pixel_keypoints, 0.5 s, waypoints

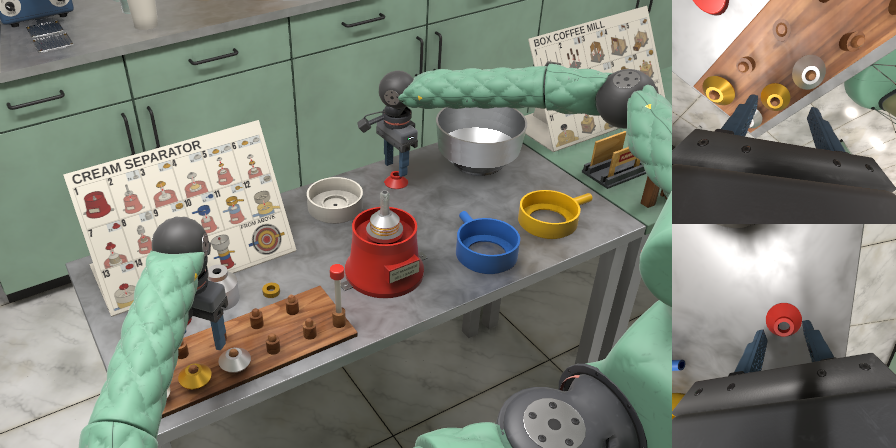R 150 -145 1838, 3 80 60, -52 -50 69, 50. L -240 197 1302, 4 80 60, 92 20 -33, 70. Base. Camera 1046, -3 -80 -60

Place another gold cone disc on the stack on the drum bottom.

R559349500 L344628510377712510334691509 B500500500
